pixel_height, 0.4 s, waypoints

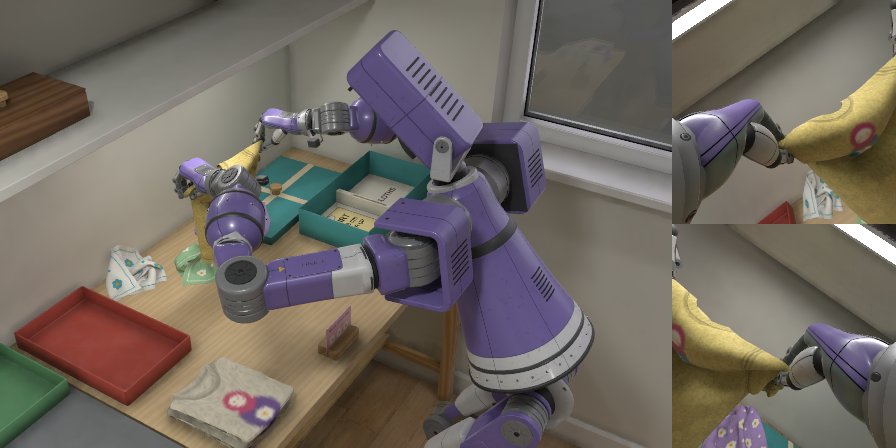R -195 962 1799, -54 82 20, -77 -57 28, 0, tips 16 39 125, 22 53 126, 3 46 125, -12 47 121. L -331 963 1583, -41 82 40, 59 57 -57, 0, tips 15 -37 125, 21 -53 126, 4 -50 126, -13 -47 121. Base. Camera 1281, 0 55 83, 100 0 0

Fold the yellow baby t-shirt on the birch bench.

R260167256497500492501t503536481i496477489m503491495 L193213256494500494500t505463482i498524489m501510494 B500500500
